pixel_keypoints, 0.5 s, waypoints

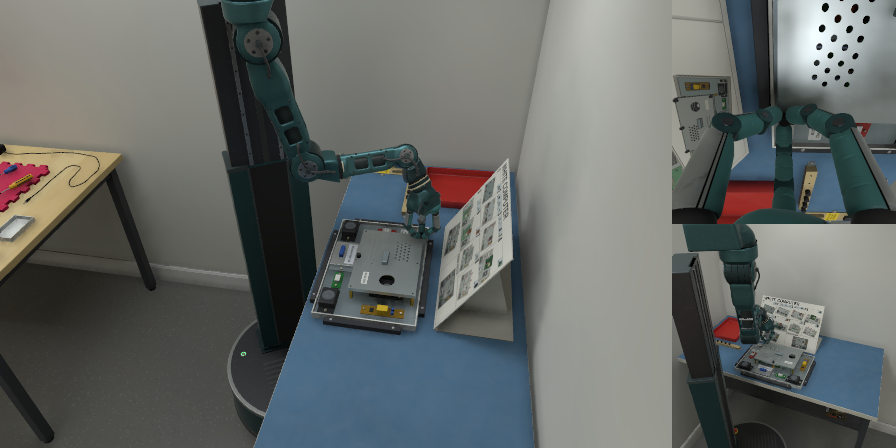R 246 26 1530, 5 78 62, -76 -38 53, 8, tips 0 -11 152, 10 6 151, -12 7 152. Base. Camera 1043, -5 -79 -62

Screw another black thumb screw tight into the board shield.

R586462500584515500585509500t500507496i492495495m510495495 B500500500
